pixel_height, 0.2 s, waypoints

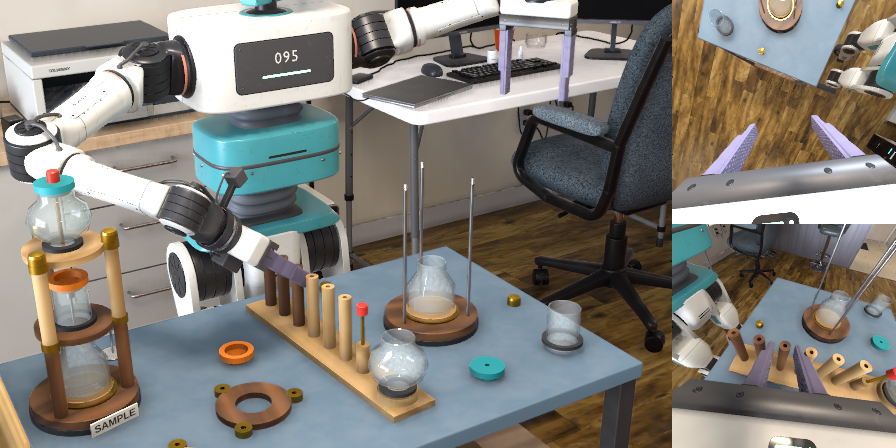R -84 671 1400, 57 65 51, 66 0 -75, 36. L 354 450 1697, 0 100 0, -86 0 51, 100. Base. Camera 779, -1 39 92, 100 2 0

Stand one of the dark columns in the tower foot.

R293272108500500500474 L533089329 B500500500
